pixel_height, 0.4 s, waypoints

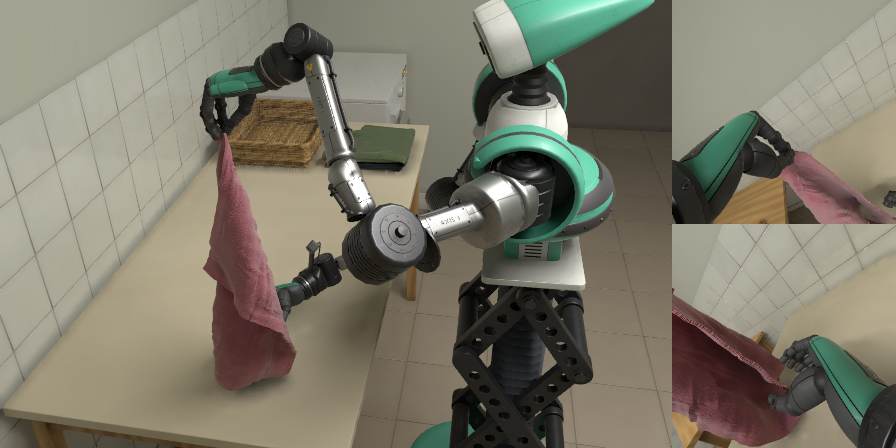R -198 952 1159, -20 21 -96, -98 1 21, 50, tips 15 14 125, 21 79 125, 4 80 125, -13 80 122, -28 82 109. L -211 454 1080, -33 94 7, 92 34 -19, 0, tips 15 -39 124, 21 -45 124, 8 -50 126, -13 -47 122, -28 -49 109. Base. Camera 1046, -2 52 86, 100 4 0

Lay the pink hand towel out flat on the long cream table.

R257336090500500500500t500500500i500499500m500500500r500500500l500500500 L221127593t506460476i497520489m497512493r500499500l500500500 B500500500
